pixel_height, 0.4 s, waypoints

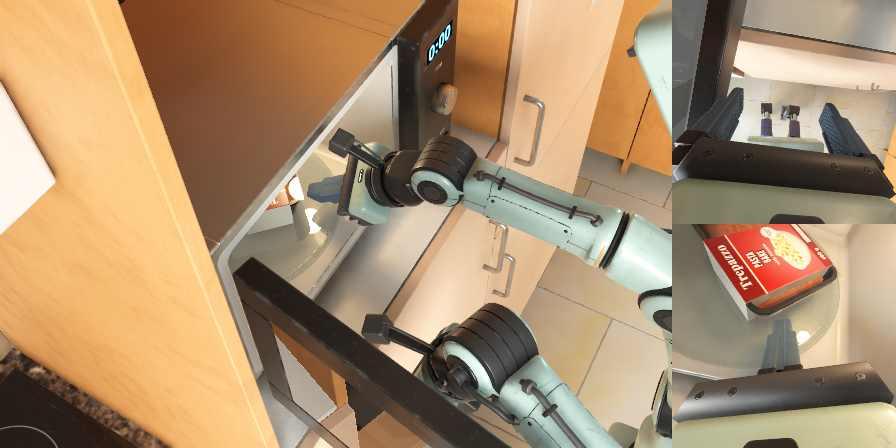R -83 802 673, -71 59 39, 23 -34 91, 0. L 29 817 382, -27 92 27, 58 -7 81, 94. Camera 828, -6 79 61, 100 8 0

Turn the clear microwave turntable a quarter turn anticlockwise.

R309212026500499500501
